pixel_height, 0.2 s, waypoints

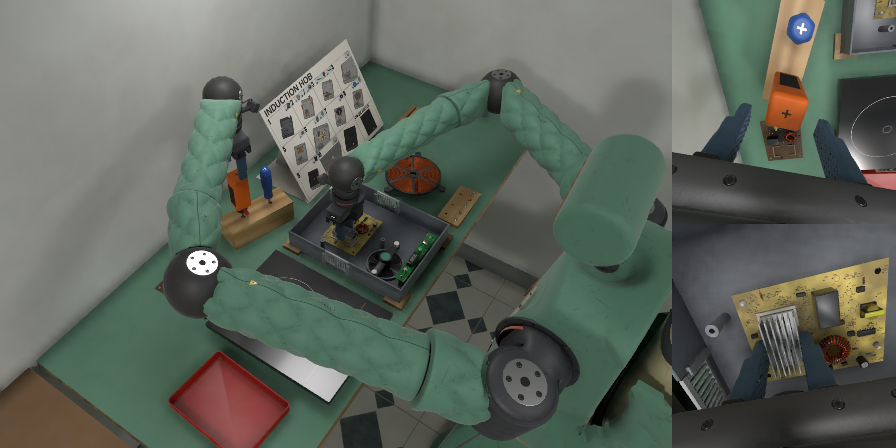R 29 1243 1074, 0 100 0, 55 0 83, 31. L -243 1037 1103, 0 100 0, 62 0 -79, 64. Base. Camera 1289, 0 75 66, 100 0 0

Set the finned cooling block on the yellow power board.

R344231041500500500469 L234165252 B500500500
